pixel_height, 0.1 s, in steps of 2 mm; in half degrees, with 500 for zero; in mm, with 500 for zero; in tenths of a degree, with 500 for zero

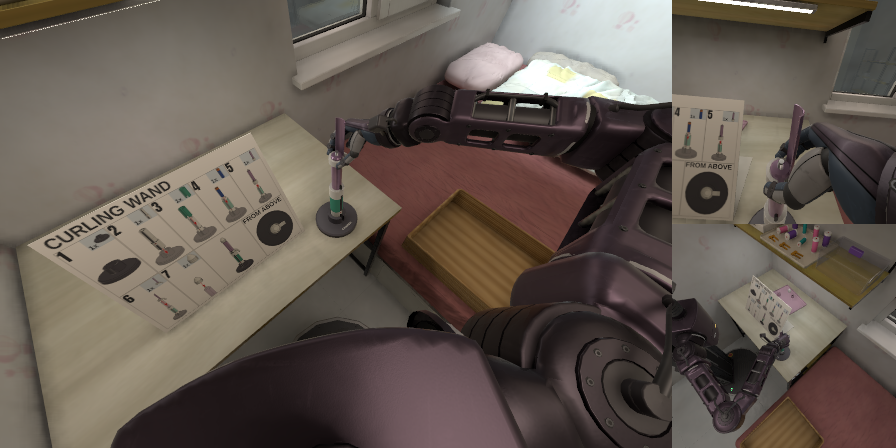R 1 345 362, -54 82 -20, -39 -4 92, 27, tips 15 19 104, 20 58 105, 5 60 105, -8 36 47, -18 35 42. Base. Camera 1361, 0 87 50, 100 0 0

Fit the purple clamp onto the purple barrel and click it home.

R336166495500500500485t501526492i498487496m500486496r500500500l500500500 B500500500
